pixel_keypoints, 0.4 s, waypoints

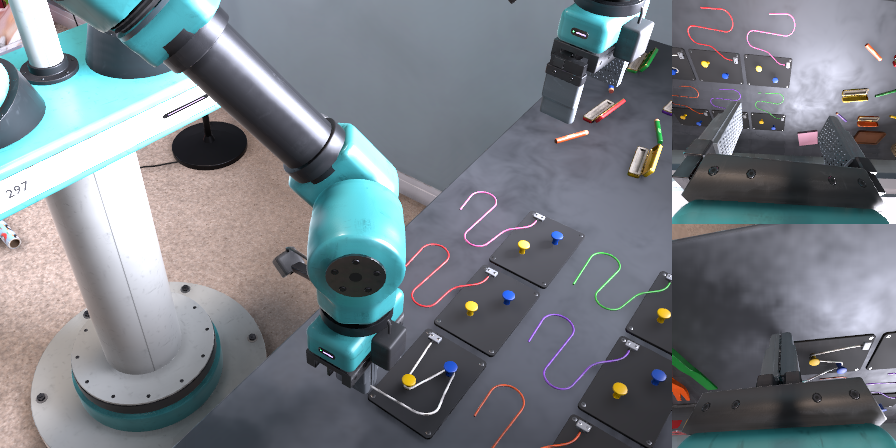R 21 156 724, 2 74 68, 58 -56 59, 1. L 279 -153 783, 0 73 69, 70 -49 52, 94. Camera 1405, 0 -73 -69

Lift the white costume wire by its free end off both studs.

R570653399576787406581765405
